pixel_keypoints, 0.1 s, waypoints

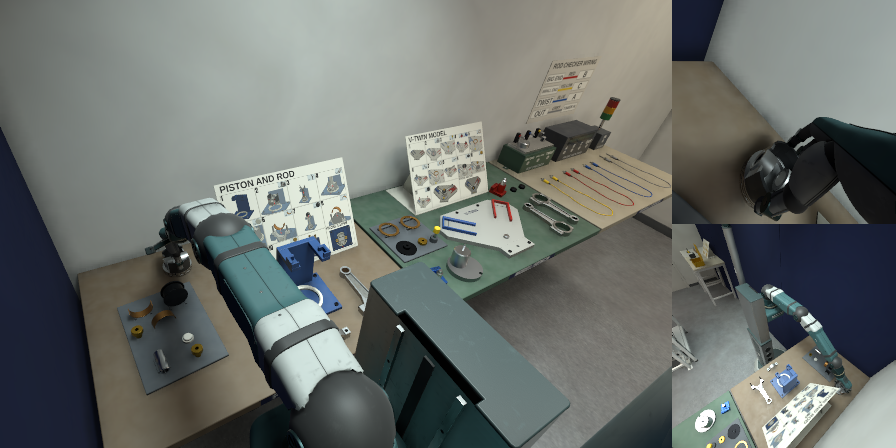R -468 95 1124, -7 77 63, -59 -54 59, 50, tips 16 3 125, 16 91 125, 6 44 63. Base. Camera 856, 10 -79 -61

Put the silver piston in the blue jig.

R327504494343556506334541494t500528498i502472498m500500500 B500500500
